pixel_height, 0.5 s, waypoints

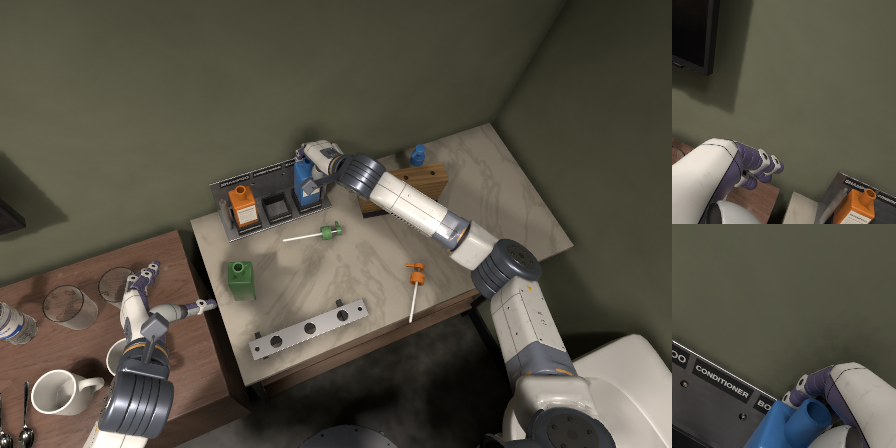R 3 907 566, -26 96 8, -41 -19 89, 45, tips 16 17 124, 21 77 125, 4 77 125, -12 77 122, -28 74 109. L -198 739 234, 44 62 65, 85 -5 -52, 96, tips 15 12 123, 21 -106 124, 4 -106 125, -13 -107 122, -28 -104 102. Camera 1055, 7 90 44, 100 -8 0

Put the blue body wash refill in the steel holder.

R306180118500500500486t500529493i500484497m500492498r500497499l500500500 L180286316
